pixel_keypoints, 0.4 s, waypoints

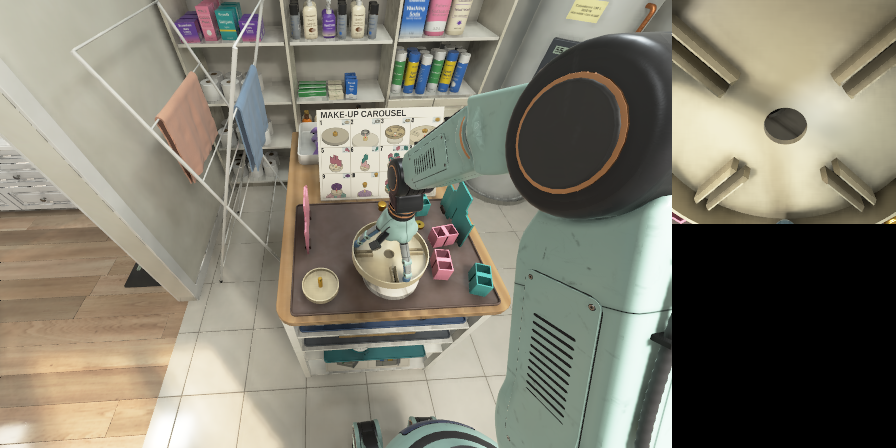R 143 69 701, 0 64 77, -31 -73 61, 142, tips 0 -88 141, 76 46 145, -78 46 144. Base. Camera 1533, 0 -64 -76

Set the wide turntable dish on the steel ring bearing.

R565511511570592510544517509t500479486i520506476m482506478 B499500500
